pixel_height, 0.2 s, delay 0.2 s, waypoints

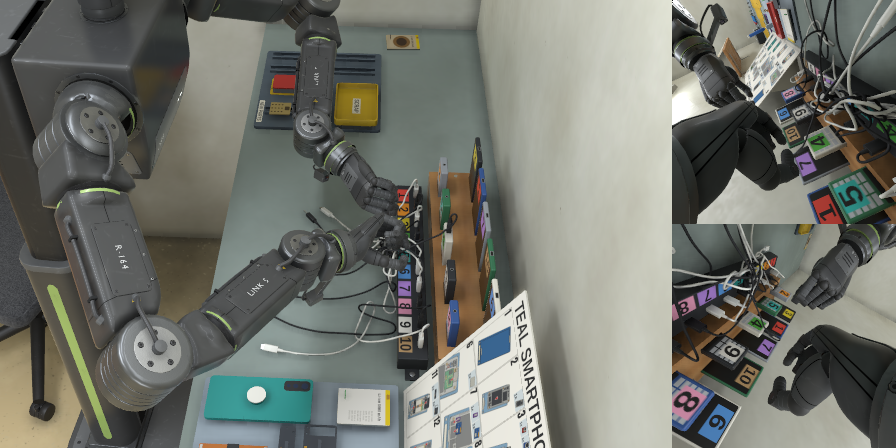R 122 928 860, 95 31 -10, 11 1 99, 9, tips 14 25 90, 14 55 92, 6 37 62, -8 33 55, -18 33 50. L 117 964 1010, 94 35 -6, 5 5 100, 2, tips 15 -28 89, 15 -50 91, 5 -36 62, -9 -34 55, -18 -33 50. Base. Camera 1109, 0 71 71, 100 0 0

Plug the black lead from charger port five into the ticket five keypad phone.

R367250158505491540501t500502500i500501500m500500499r500500499l501500499 L364190104508506533498t500497500i501503500m500500499r500500499l500500500 B500501500
